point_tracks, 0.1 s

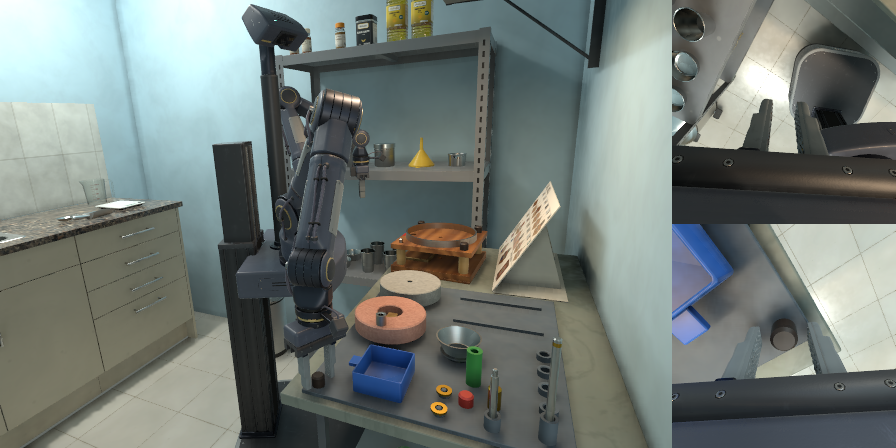R -35 294 763, 4 97 25, -79 19 -58, 44. L 106 -120 1598, 5 97 25, 6 25 -97, 22. Base. Camera 503, -5 -97 -25
0: (313.5, 318.7, 0.733)
1: (330.4, 368.1, 0.782)
2: (303.2, 381.8, 0.744)
10: (360.1, 163.8, 1.568)
11: (361.8, 194.3, 1.578)
12: (360.6, 192.6, 1.618)
base: (0.000, 0.000, 0.000)

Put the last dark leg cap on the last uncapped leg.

0: (313.7, 320.3, 0.733)
1: (330.7, 369.6, 0.782)
2: (303.4, 383.3, 0.745)
10: (360.1, 163.8, 1.568)
11: (361.8, 194.4, 1.578)
12: (360.5, 192.6, 1.618)
